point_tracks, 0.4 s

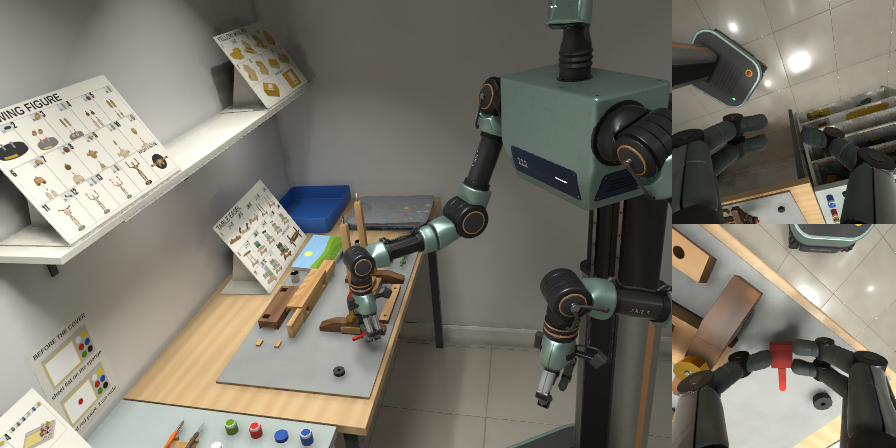R 89 312 1540, 13 91 40, 38 33 -87, 18, tips 0 -20 129, 12 15 130, -12 14 131. L 420 332 1074, 7 89 45, -62 39 -68, 32, tips 0 25 130, 12 -24 131, -12 -24 131. Base. Camera 992, -15 -89 -42
0: (362.3, 298.1, 1.492)
1: (364.1, 331.4, 1.556)
2: (369.9, 338.2, 1.523)
3: (0.000, -0.020, 0.129)
4: (0.012, 0.015, 0.130)
5: (-0.012, 0.014, 0.131)
10: (557.4, 344.4, 1.021)
11: (545.9, 401.4, 1.057)
12: (555.5, 385.5, 1.092)
13: (0.000, 0.025, 0.130)
14: (0.012, -0.024, 0.131)
15: (-0.012, -0.024, 0.131)
base: (0.000, 0.000, 0.000)

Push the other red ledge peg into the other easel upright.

0: (377.5, 273.7, 1.549)
1: (379.7, 308.3, 1.606)
2: (384.2, 311.5, 1.587)
3: (0.000, -0.016, 0.128)
4: (0.012, 0.011, 0.129)
5: (-0.012, 0.011, 0.129)
10: (557.4, 344.0, 1.021)
11: (546.0, 401.1, 1.057)
12: (555.6, 385.2, 1.092)
13: (0.000, 0.026, 0.130)
